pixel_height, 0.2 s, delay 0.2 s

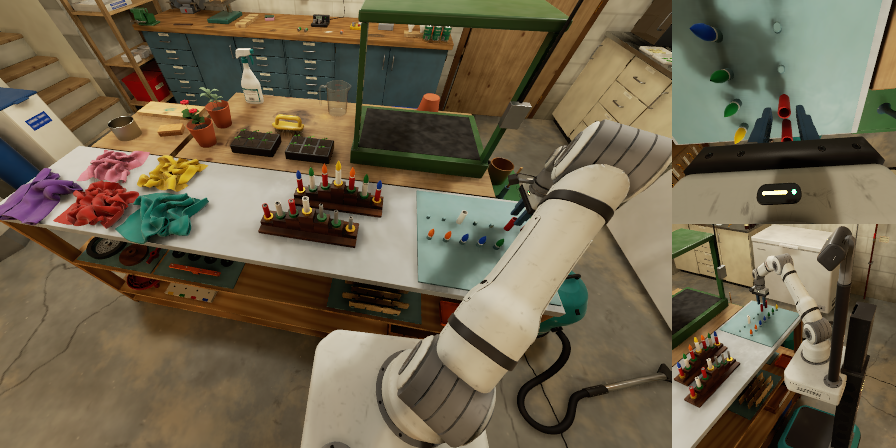R 600 634 529, 0 100 0, 19 0 98, 34. Base. Camera 707, 0 79 62, 100 0 0

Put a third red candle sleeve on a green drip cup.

R513220051500500500500 B500500500
